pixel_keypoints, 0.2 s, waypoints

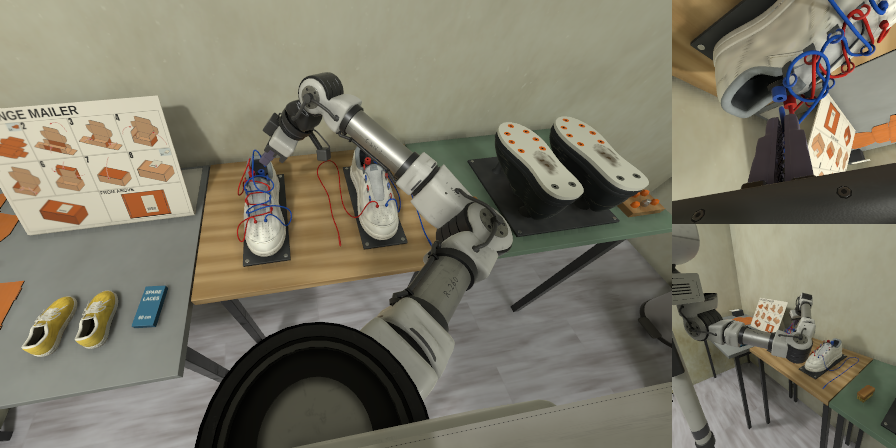R -165 -156 670, -62 36 70, -20 79 -58, 4. Base. Head -9 54. Camera 617, 0 -59 -80

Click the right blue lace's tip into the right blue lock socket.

R454373520428403515424410522 B500500500
